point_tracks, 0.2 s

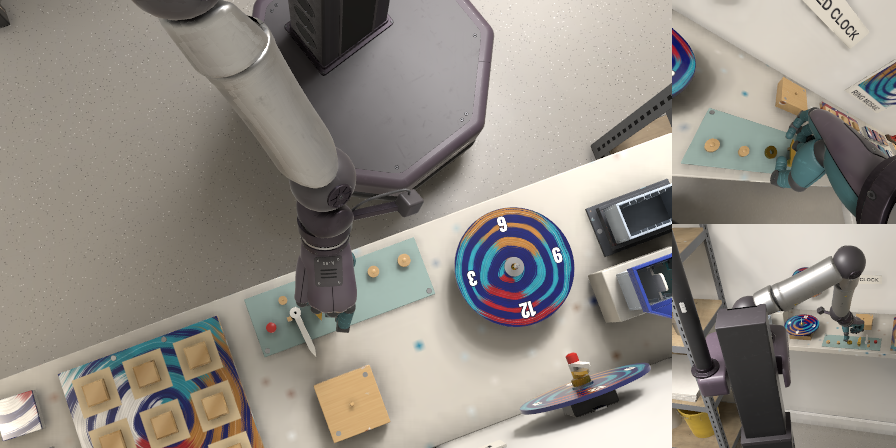R 4 86 1280, 0 13 99, 5 99 -13, 17, tips 17 25 106, 17 71 107, 6 43 73, -10 40 65, -21 39 59. Base. Camera 1320, 1 -13 -99
0: (338.9, 281.1, 1.161)
1: (337.6, 273.2, 1.282)
2: (338.9, 301.1, 1.277)
3: (0.017, 0.025, 0.106)
4: (0.017, 0.071, 0.107)
5: (0.006, 0.043, 0.073)
6: (-0.010, 0.040, 0.065)
7: (-0.021, 0.039, 0.059)
base: (0.000, 0.000, 0.000)

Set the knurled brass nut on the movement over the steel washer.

0: (339.5, 281.0, 1.162)
1: (338.1, 273.1, 1.283)
2: (339.5, 301.3, 1.278)
3: (0.017, 0.023, 0.107)
4: (0.017, 0.070, 0.108)
5: (0.006, 0.043, 0.075)
6: (-0.010, 0.040, 0.066)
7: (-0.021, 0.039, 0.060)
